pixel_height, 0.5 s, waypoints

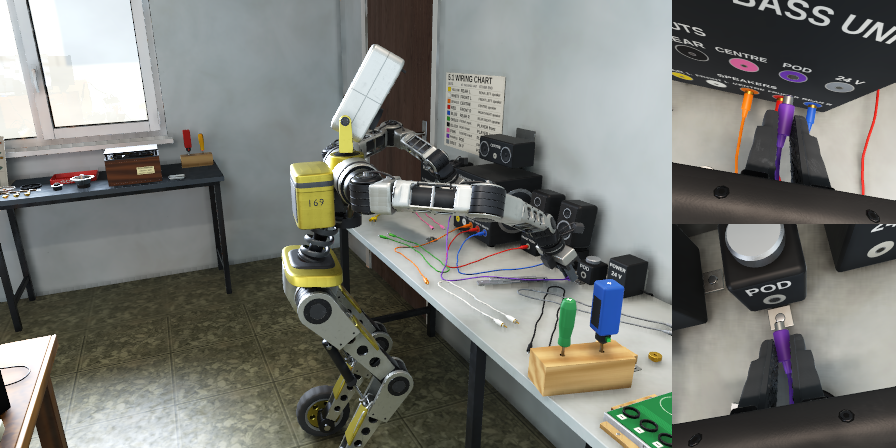R 658 666 1396, 54 82 18, 33 0 -95, 13. L 435 553 1749, 54 82 19, 33 0 -95, 12. Base. Camera 698, -1 33 95, 100 4 0

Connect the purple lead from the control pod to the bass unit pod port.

R574273032500500500487 L469204144500500500488 B500500500
